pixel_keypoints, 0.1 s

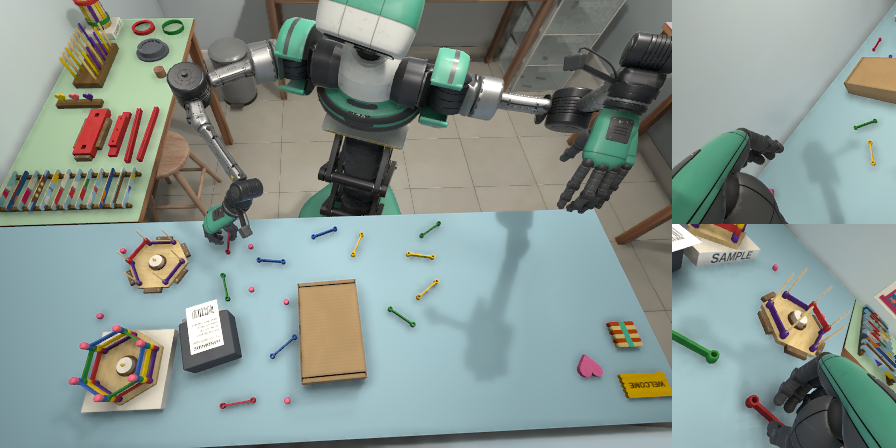R -319 43 976, -1 48 88, -97 19 -12, 16, tips 15 31 124, 21 62 125, 4 62 125, -13 63 121, -27 66 110. L 437 -85 639, -2 49 87, 31 -83 47, 96, tips 15 12 123, 21 -106 124, 4 -106 125, -13 -107 122, -28 -104 102. Base. Camera 912, 1 -48 -88

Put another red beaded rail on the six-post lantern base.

R378493512398521511383525510t500500500i501500500m500499500r500499500l500500500 L773364500 B500500500
